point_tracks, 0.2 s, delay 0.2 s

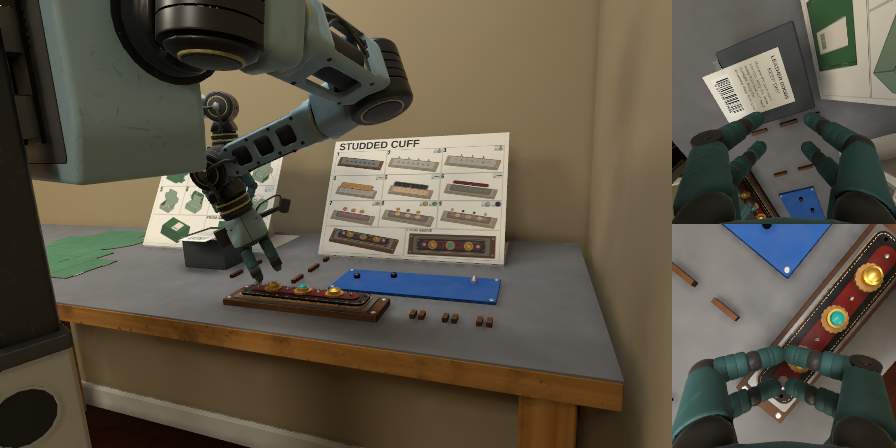R -118 99 821, 39 88 28, 28 18 -94, 0, tips 19 -7 108, 19 7 108, -19 8 110, -19 -11 109. L -241 -44 1047, 6 98 20, 69 -19 70, 40, tips 19 28 131, 19 -28 131, -19 -28 131, -19 28 131. Base. Camera 293, -6 -98 -20
0: (241.0, 219.2, 0.788)
1: (269.6, 275.6, 0.831)
2: (271.2, 278.8, 0.812)
3: (0.019, -0.007, 0.108)
4: (0.019, 0.007, 0.108)
5: (-0.019, 0.008, 0.110)
6: (-0.019, -0.011, 0.109)
10: (225.5, 151.8, 1.023)
11: (242.0, 202.0, 1.068)
12: (220.1, 206.1, 1.026)
13: (0.019, 0.028, 0.131)
14: (0.019, -0.028, 0.131)
15: (-0.019, -0.028, 0.131)
16: (-0.019, 0.028, 0.131)
base: (0.000, 0.000, 0.000)

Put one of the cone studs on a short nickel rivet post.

0: (241.1, 221.3, 0.787)
1: (269.6, 277.7, 0.830)
2: (271.2, 280.9, 0.812)
3: (0.019, -0.006, 0.108)
5: (-0.019, 0.005, 0.107)
6: (-0.019, -0.008, 0.108)
10: (225.4, 151.8, 1.023)
11: (242.0, 202.0, 1.068)
12: (220.0, 206.1, 1.025)
